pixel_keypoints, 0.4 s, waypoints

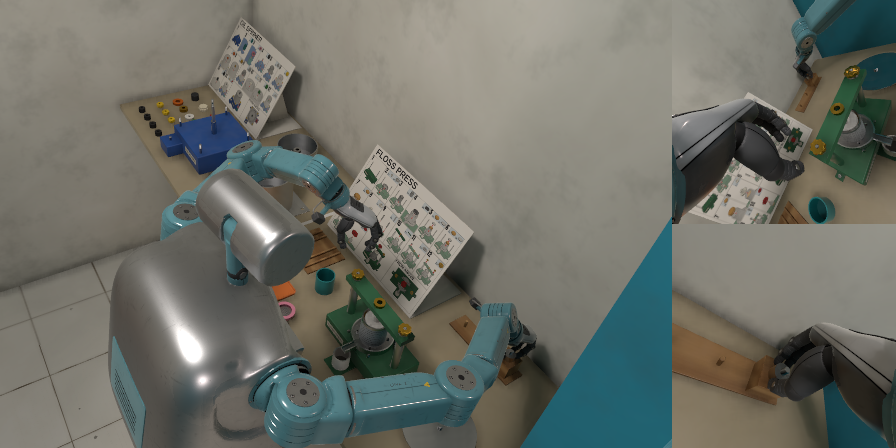R 435 324 1477, -10 73 68, 95 -14 29, 22, tips 15 28 124, 24 63 125, 6 66 125. L 48 48 1409, -10 73 68, -99 -3 -12, 44, tips 16 -17 124, 24 -76 126, 6 -76 125. Base. Camera 1264, 10 -73 -68

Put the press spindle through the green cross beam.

R691635485670681487680678484t501515496i499493498m500492497 L525473500508528500531529500i500500500 B500500500
